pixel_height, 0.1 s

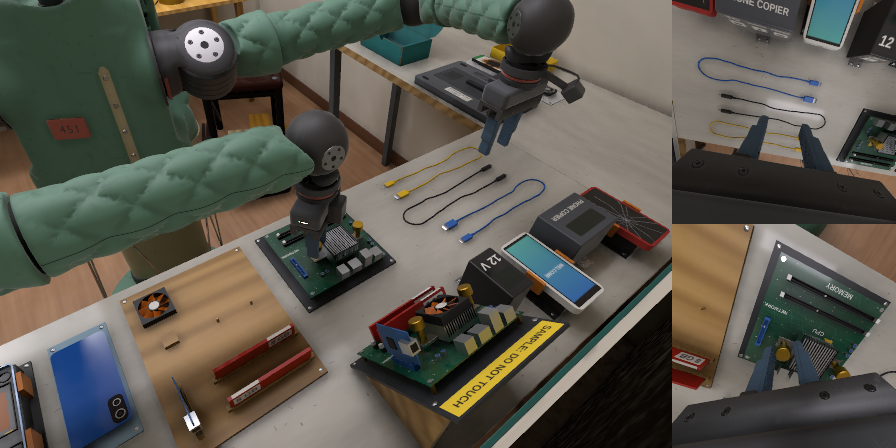R -18 522 462, -1 100 0, 30 0 95, 27. L 307 413 624, 0 100 0, -81 0 -58, 44. Camera 583, 2 71 70, 100 -3 0

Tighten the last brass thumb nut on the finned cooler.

R316243061500456500484 L494142170500500500500
